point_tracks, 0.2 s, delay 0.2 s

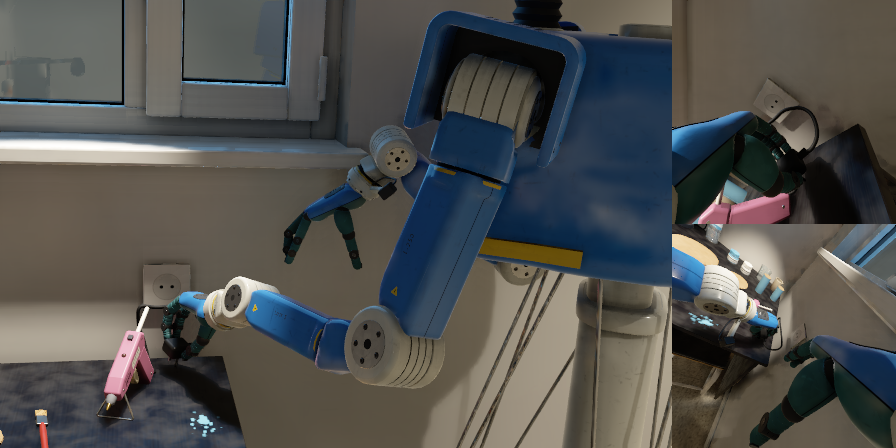R -22 61 1486, -6 97 25, -99 -9 11, 96, tips 15 -12 123, 21 106 124, 4 106 125. L -265 203 1476, -47 77 44, 53 64 -55, 32, tips 15 -23 124, 20 -70 125, 4 -70 125. Camera 630, 6 -97 -24
0: (326.2, 190.3, 1.457)
1: (355.7, 261.6, 1.480)
2: (289.0, 255.3, 1.493)
3: (0.015, -0.012, 0.123)
4: (0.021, 0.106, 0.124)
5: (0.004, 0.106, 0.125)
10: (208.0, 290.7, 1.423)
11: (186.2, 353.1, 1.462)
12: (173.2, 331.4, 1.490)
13: (0.015, -0.023, 0.124)
14: (0.020, -0.070, 0.125)
15: (0.004, -0.070, 0.125)

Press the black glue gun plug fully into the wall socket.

0: (326.4, 190.4, 1.457)
1: (355.9, 261.7, 1.480)
2: (289.2, 255.4, 1.493)
10: (202.1, 290.4, 1.407)
11: (187.8, 342.3, 1.476)
12: (174.9, 326.7, 1.488)
13: (0.017, -0.048, 0.117)
14: (0.020, -0.054, 0.121)
15: (0.004, -0.062, 0.123)
